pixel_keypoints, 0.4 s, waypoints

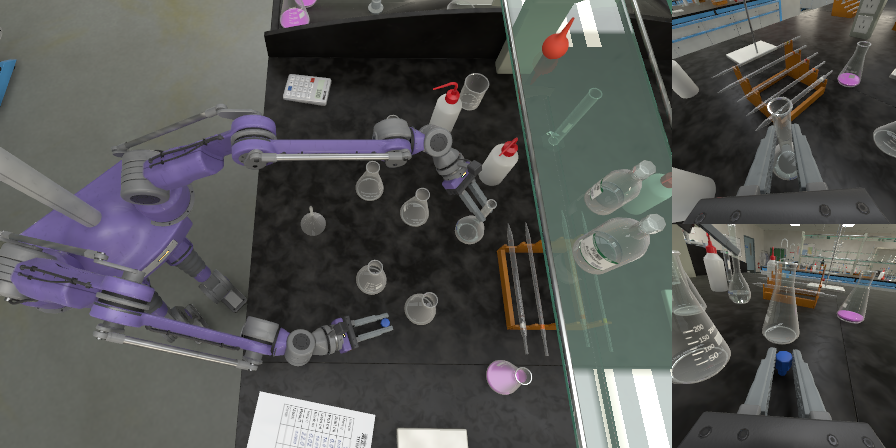R 129 258 1108, 91 -17 37, 30 89 -34, 23. L 378 -29 1082, 62 71 34, -66 70 -27, 21. Camera 1158, 0 -36 -93

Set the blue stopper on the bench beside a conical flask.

R507663500544628503553663496 L622429500638495497653468503
